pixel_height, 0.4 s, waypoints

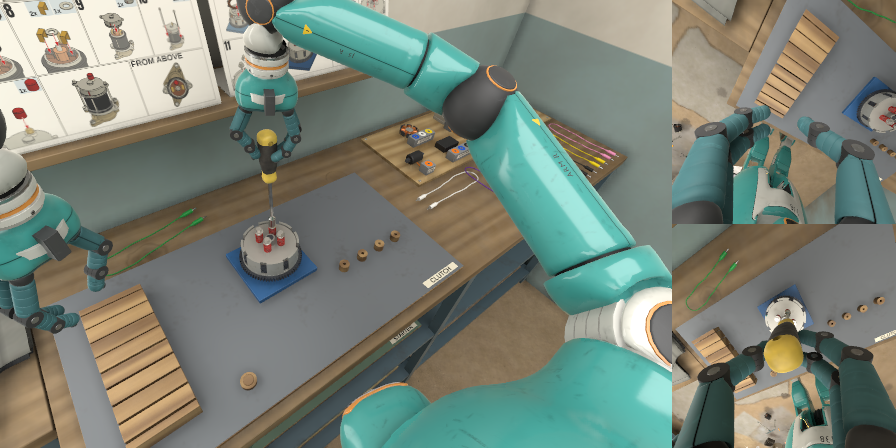R -83 375 512, -5 100 6, 98 4 22, 20, tips 0 -20 145, 12 22 146, -12 13 144. L -271 400 231, 0 100 0, 39 0 92, 30, tips 0 24 145, 12 -23 147, -12 -23 147. Base. Camera 692, 7 73 68, 100 -9 0

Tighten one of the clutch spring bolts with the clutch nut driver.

R264151315500551499485t500510496i500485495m500498500 L076296292500500500499t500500500i500501500
